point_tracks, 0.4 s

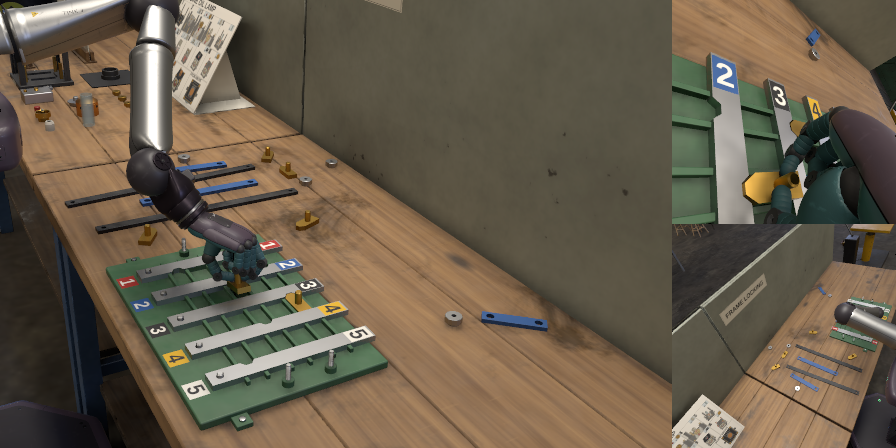R -163 101 1264, 9 95 30, 100 -7 -7, 2, tips 18 34 106, 19 57 108, 7 45 63, -10 42 56, -22 42 51. Base. Camera 702, 5 -89 -45
0: (229.1, 215.2, 1.228)
1: (232.0, 283.6, 1.265)
2: (244.8, 282.8, 1.263)
3: (0.018, 0.034, 0.106)
4: (0.019, 0.057, 0.108)
5: (0.007, 0.045, 0.063)
6: (-0.010, 0.042, 0.056)
7: (-0.022, 0.042, 0.051)
base: (0.000, 0.000, 0.000)

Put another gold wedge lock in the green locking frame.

0: (232.6, 221.9, 1.221)
1: (232.5, 287.6, 1.267)
2: (244.3, 287.6, 1.266)
3: (0.018, 0.037, 0.104)
4: (0.020, 0.051, 0.104)
5: (0.007, 0.044, 0.063)
7: (-0.021, 0.042, 0.051)
